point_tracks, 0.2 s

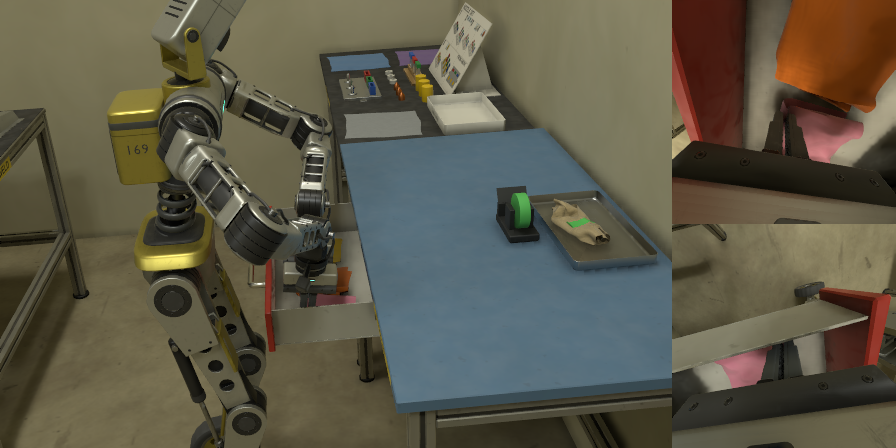R -63 198 1662, -8 88 47, -99 -4 -10, 3. L -69 154 1755, -6 96 29, 99 3 10, 5. Base. Camera 1713, -6 -90 -44
0: (309.6, 267.4, 1.606)
1: (311.3, 315.0, 1.663)
2: (300.6, 314.7, 1.661)
10: (307.4, 240.4, 1.721)
11: (310.5, 290.7, 1.756)
12: (299.3, 290.4, 1.754)
base: (0.000, 0.000, 0.000)

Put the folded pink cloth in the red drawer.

0: (305.7, 270.7, 1.609)
1: (306.4, 318.2, 1.666)
2: (296.6, 317.8, 1.664)
10: (303.4, 244.0, 1.724)
11: (306.6, 294.1, 1.760)
12: (294.7, 293.8, 1.757)
